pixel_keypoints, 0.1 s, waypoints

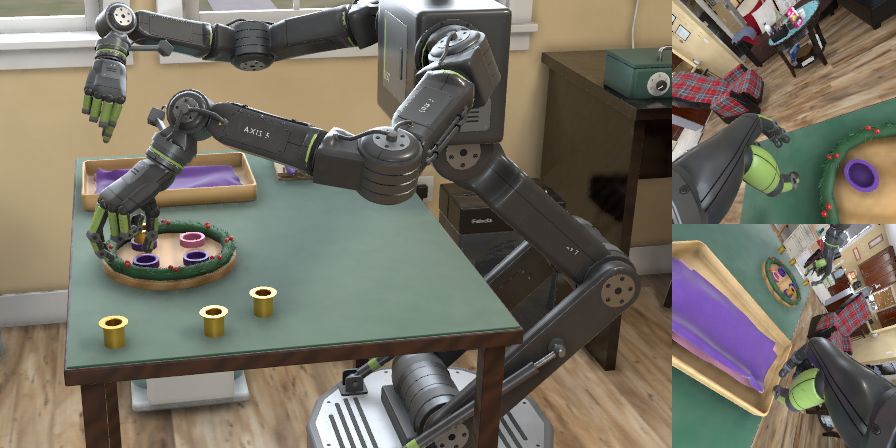R -441 -174 2069, -25 92 31, 21 36 -91, 5, tips 15 32 124, 16 61 125, 6 44 74, -10 40 66, -22 39 60. L -310 36 1595, -3 93 36, 86 -16 48, 46, tips 15 -16 124, 24 -77 126, 6 -78 125, -10 -40 66, -21 -39 59. Base. Camera 720, 1 -93 -38

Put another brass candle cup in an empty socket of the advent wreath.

R283275500271362499272367501t501501500i500501500m500500500r500500500l500500500 L280450451305564452261575451t500500500i500500500m500500500r500500500l500500500 B500500500
